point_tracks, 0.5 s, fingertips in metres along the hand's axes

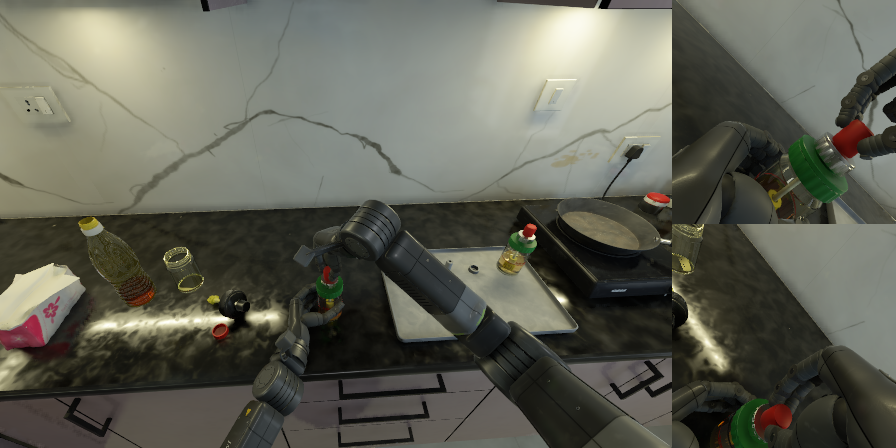R -17 100 610, -3 76 65, -47 -59 66, 15, tips 15 29 124, 24 58 125, 6 59 124, -10 43 56, -22 42 51. L -15 173 669, 78 -30 55, 62 51 -60, 52, tips 15 -14 124, 21 -81 125, 4 -82 126, -13 -82 121, -28 -88 110. Base. Head -3 40. Camera 625, 0 -77 -64
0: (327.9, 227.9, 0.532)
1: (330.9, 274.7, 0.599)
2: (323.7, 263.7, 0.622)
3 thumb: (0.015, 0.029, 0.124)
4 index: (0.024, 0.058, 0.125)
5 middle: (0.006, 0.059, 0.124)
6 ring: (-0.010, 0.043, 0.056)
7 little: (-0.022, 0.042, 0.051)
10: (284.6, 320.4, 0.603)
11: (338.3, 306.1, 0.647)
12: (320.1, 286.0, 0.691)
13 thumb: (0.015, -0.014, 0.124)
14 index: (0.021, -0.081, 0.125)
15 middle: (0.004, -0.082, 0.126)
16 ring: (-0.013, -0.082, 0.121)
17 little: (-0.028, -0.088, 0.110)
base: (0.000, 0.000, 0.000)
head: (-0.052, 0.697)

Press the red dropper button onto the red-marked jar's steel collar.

0: (328.0, 229.5, 0.535)
1: (330.0, 274.3, 0.605)
2: (325.9, 268.0, 0.618)
3 thumb: (0.020, 0.060, 0.112)
4 index: (0.021, 0.042, 0.119)
5 middle: (0.005, 0.046, 0.119)
7 little: (-0.021, 0.042, 0.051)
10: (284.3, 320.1, 0.604)
11: (336.0, 303.7, 0.652)
12: (321.5, 287.8, 0.687)
13 thumb: (0.017, -0.045, 0.117)
14 index: (0.021, -0.063, 0.123)
15 middle: (0.004, -0.070, 0.123)
16 ring: (-0.013, -0.078, 0.121)
17 little: (-0.028, -0.089, 0.110)
head: (-0.050, 0.695)
